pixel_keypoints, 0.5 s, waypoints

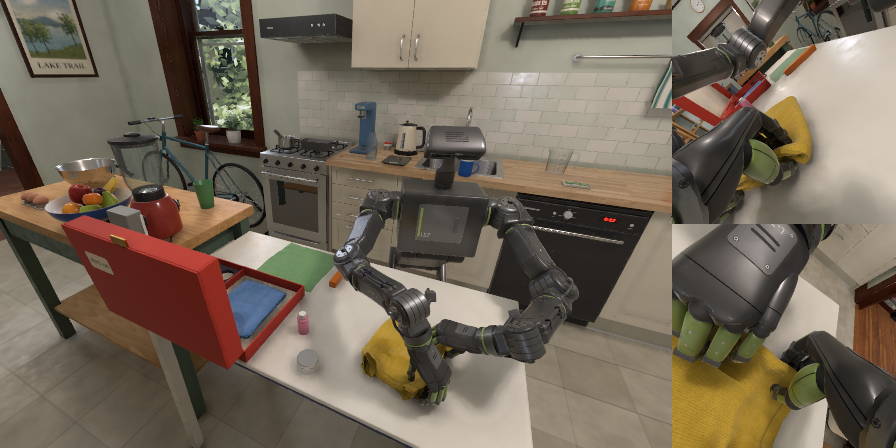R 198 375 705, -23 79 57, 77 51 -39, 25, tips 15 26 124, 21 65 125, 4 67 125, -12 65 122, -28 65 109. L 270 329 792, -26 76 59, 76 54 -36, 21, tips 15 -27 124, 21 -63 126, 4 -64 125, -13 -63 122, -28 -64 109. Base. Camera 1469, 1 -89 -45

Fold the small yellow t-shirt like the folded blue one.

R610705498574728502584742515t500508500i500492501m500492500r500489500l500490500 L628656500601688515595680502t500492500i500512500m500510499r500510500l500510500 B500500500
